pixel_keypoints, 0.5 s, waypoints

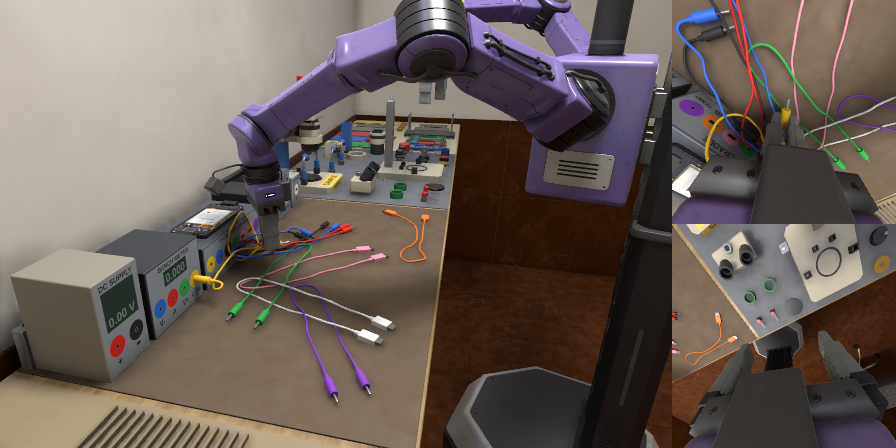R 258 -337 1259, 0 93 37, 54 -31 78, 94. L -122 33 889, 7 91 40, 37 35 -86, 10. Base. Camera 412, 0 -93 -37

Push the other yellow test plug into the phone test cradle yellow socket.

R598238501587313501603307500 L420412451430509466421506445 B500500500
